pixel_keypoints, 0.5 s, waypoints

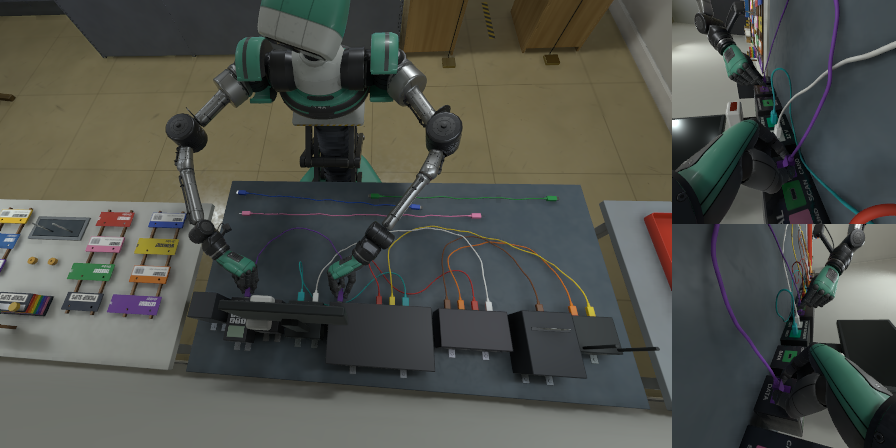R -270 202 917, 4 94 34, 98 2 -18, 3, tips 16 34 124, 17 58 125, 7 46 62, -11 43 56, -22 42 51. L 14 208 889, 0 95 31, 100 3 -7, 3, tips 15 -35 124, 16 -59 125, 7 -45 63, -10 -43 56, -22 -42 51. Base. Camera 939, -8 -41 -91

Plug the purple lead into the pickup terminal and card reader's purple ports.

R406545500409597499413598501t502518494i502482493m500499501r500500500l501500500 L504545503506600504501600503t502481493i503518493m500500500r500500500l500500500 B500500500
